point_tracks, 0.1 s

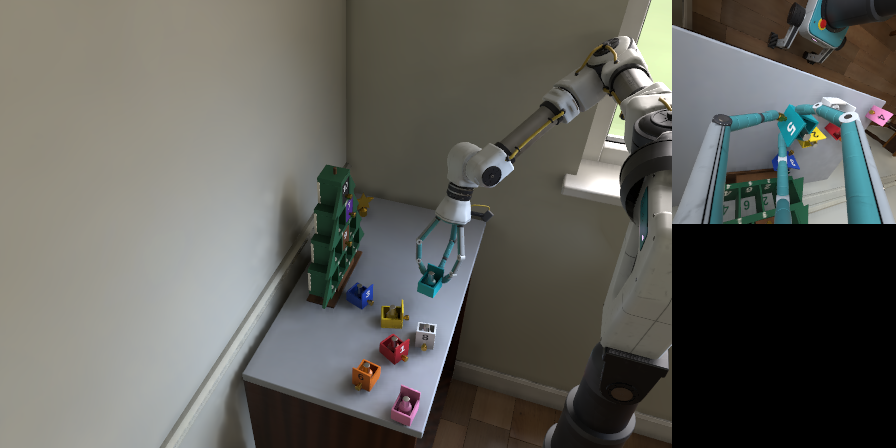R 249 121 1491, -19 91 36, -51 22 -83, 36, tips 0 -16 200, 26 12 201, -26 12 201. Base. Camera 1912, -1 -77 -64
0: (448.2, 227.8, 1.448)
1: (439.7, 268.8, 1.514)
2: (431.4, 275.2, 1.468)
3: (0.000, -0.016, 0.200)
4: (0.026, 0.012, 0.201)
5: (-0.026, 0.012, 0.201)
base: (0.000, 0.000, 0.000)

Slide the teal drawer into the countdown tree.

0: (444.6, 222.1, 1.426)
1: (433.2, 263.8, 1.488)
2: (423.9, 267.0, 1.458)
3: (0.000, -0.013, 0.200)
4: (-0.001, 0.011, 0.195)
5: (0.000, 0.011, 0.194)
